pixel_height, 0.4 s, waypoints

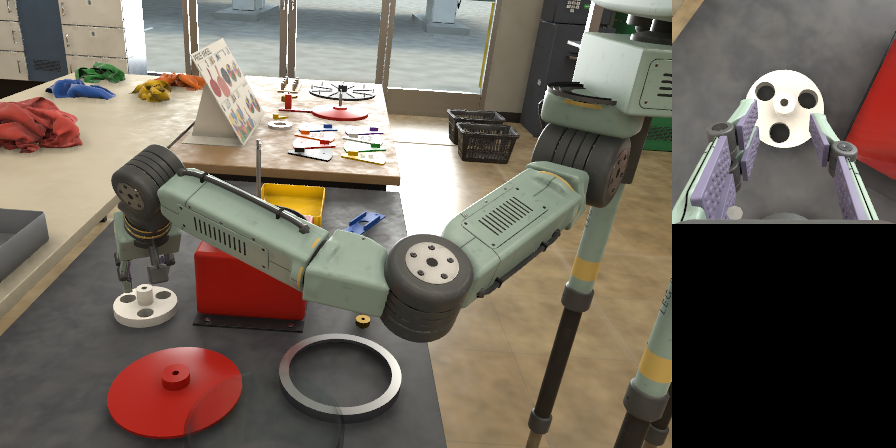R -280 461 777, -25 84 49, 89 0 45, 45. Base. Camera 554, 2 42 91, 100 -6 0

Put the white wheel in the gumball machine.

R144286050500500500500 B500500500
